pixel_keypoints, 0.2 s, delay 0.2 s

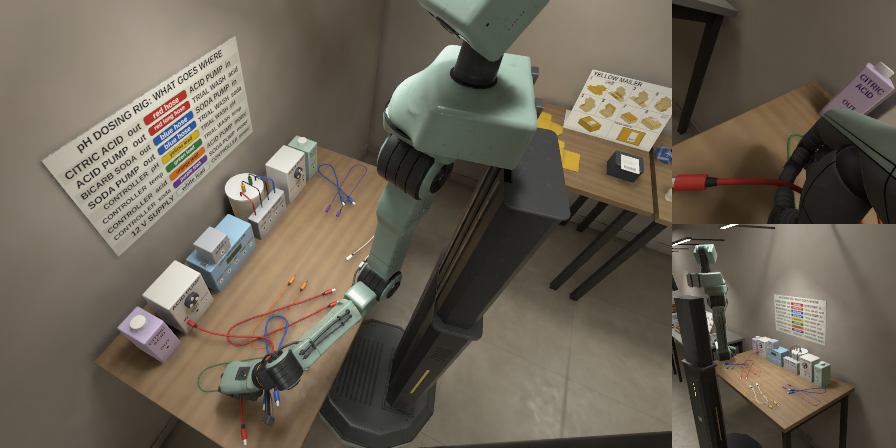R -262 475 999, -8 64 76, -98 -20 6, 0, tips 22 44 128, 25 63 131, 8 54 76, -14 52 68. Base. Camera 1976, 3 -62 -78

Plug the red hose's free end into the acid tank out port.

R399733501408754502401751502t501505498i501493496m500500501r500500500
